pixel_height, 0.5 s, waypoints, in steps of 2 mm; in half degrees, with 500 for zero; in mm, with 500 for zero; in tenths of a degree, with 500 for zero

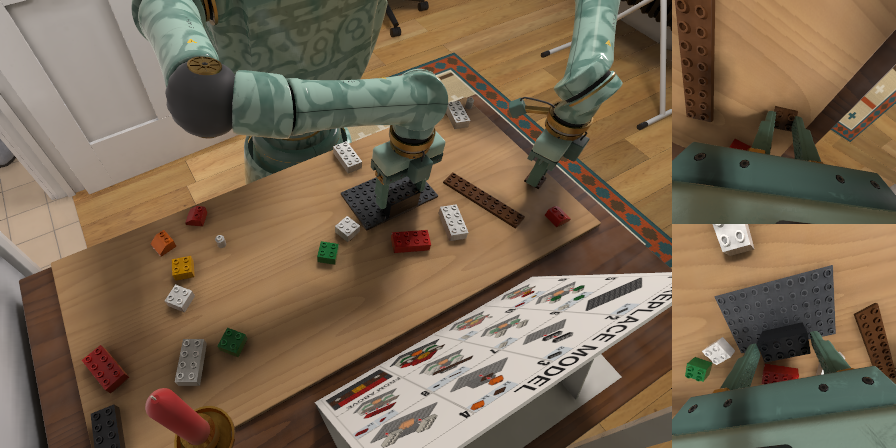R 118 632 507, 0 100 0, 88 0 48, 71. L 391 660 574, 1 100 0, 64 -1 77, 24. Base. Camera 1470, 0 82 57, 100 0 0

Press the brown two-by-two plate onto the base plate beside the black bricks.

R394179438500506501500 L531163422500503500476 B500500500
